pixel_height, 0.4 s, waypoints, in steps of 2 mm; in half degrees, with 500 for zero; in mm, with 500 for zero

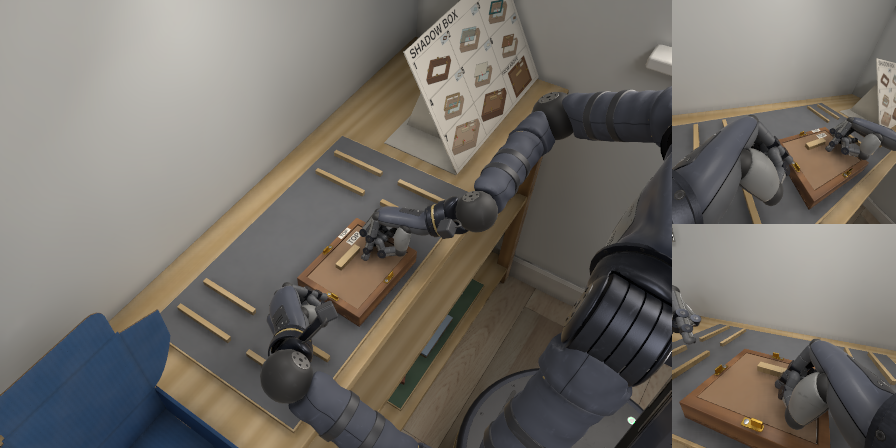R 20 939 722, -57 77 -29, -74 -32 59, 0, tips 21 44 80, 17 47 124, 6 43 74, -10 40 66, -22 39 60. L -63 888 592, 50 65 57, 65 15 -75, 0, tips 21 -44 80, 17 -48 124, 6 -44 75, -9 -41 66, -22 -38 60. Camera 1789, -3 76 65, 100 4 0

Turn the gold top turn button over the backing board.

R367260414500500498500t500500500i499503501m500500500r500500500l500500500 L316262439502524520500t501499500i500501500m500500500r500500500l500500500
